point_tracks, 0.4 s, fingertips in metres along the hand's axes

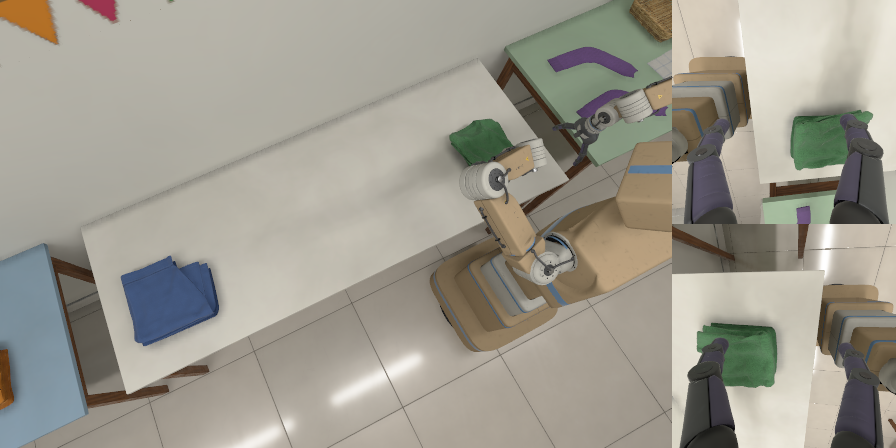R 834 -285 1437, -3 23 97, 39 90 -20, 126, tips 0 -74 146, 0 74 147. L 528 -144 1394, -2 23 97, -48 -86 19, 126, tips 0 75 146, 0 -74 146. Base. Camera 1512, -2 -33 -94
0: (586.6, 128.9, 1.320)
1: (555.1, 127.1, 1.452)
2: (575.4, 161.8, 1.422)
3 thumb: (0.000, -0.074, 0.146)
4 index: (0.000, 0.074, 0.147)
10: (499.4, 169.7, 1.277)
11: (473.7, 164.8, 1.408)
12: (496.6, 199.6, 1.380)
13 thumb: (0.000, 0.075, 0.146)
14 index: (0.000, -0.074, 0.146)
base: (0.000, 0.000, 0.000)

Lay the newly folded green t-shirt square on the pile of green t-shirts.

0: (590.0, 131.5, 1.314)
1: (558.2, 130.2, 1.446)
2: (579.5, 164.6, 1.414)
3 thumb: (0.000, -0.075, 0.147)
10: (500.0, 174.1, 1.271)
11: (474.3, 169.4, 1.402)
12: (497.1, 204.5, 1.371)
